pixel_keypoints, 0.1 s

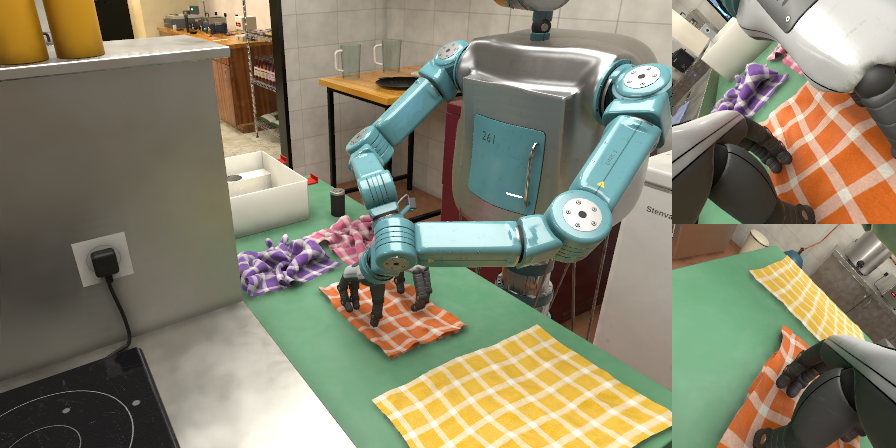R 148 143 1035, 3 90 44, 45 38 -81, 48, tips 15 16 124, 21 78 125, 4 79 125. L 53 168 988, 3 90 44, 57 34 -75, 48, tips 15 -15 125, 21 -78 125, 4 -78 125. Base. Camera 601, -3 -90 -44

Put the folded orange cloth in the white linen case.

R574528501t500500500i500500500m500500500 L526550501539645499515618503t500500500i500500500m500500500 B500500500
